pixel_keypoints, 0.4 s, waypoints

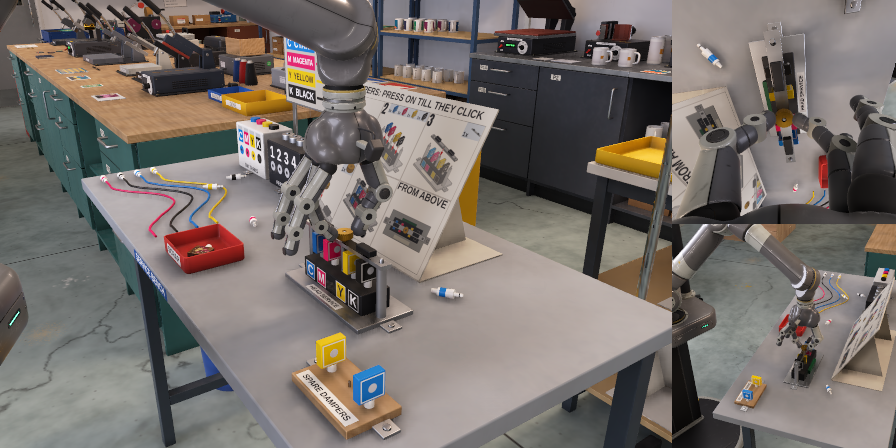R 13 1 889, 1 93 38, -93 15 -34, 22, tips 0 -23 176, 30 95 176, 0 22 178, -30 95 176. Camera 1332, -2 -93 -37

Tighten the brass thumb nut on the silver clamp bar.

R507383500516499492499499508t500509497m500485494r500500500
